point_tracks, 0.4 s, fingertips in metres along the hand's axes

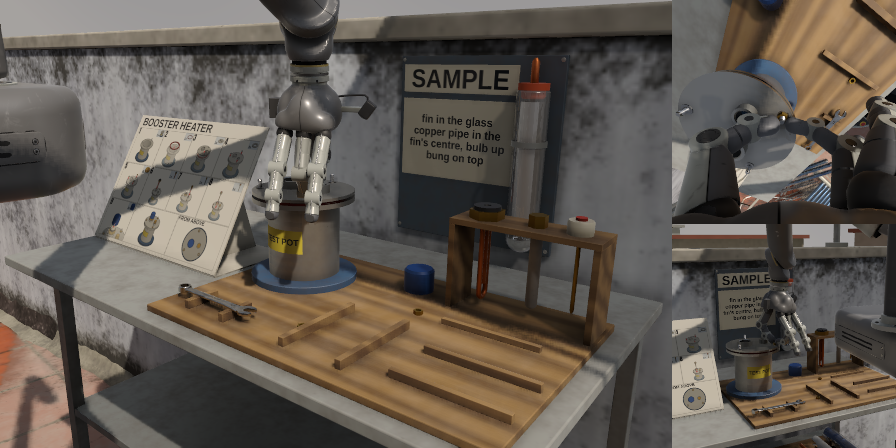R -40 -51 981, 0 94 33, -22 33 -92, 6, tips 0 -17 158, 30 111 167, 0 12 160, -30 110 168. Base. Camera 385, 0 -97 -26
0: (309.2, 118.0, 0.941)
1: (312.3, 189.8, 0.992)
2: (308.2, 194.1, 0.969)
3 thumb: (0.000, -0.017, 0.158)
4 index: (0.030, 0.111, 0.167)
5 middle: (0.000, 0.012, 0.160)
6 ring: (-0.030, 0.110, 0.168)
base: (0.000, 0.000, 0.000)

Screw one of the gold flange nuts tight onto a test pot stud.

0: (308.9, 119.8, 0.938)
1: (315.1, 191.8, 0.988)
2: (307.5, 195.0, 0.973)
3 thumb: (0.000, -0.003, 0.149)
4 index: (0.030, 0.108, 0.170)
5 middle: (0.000, -0.007, 0.148)
6 ring: (-0.030, 0.108, 0.169)
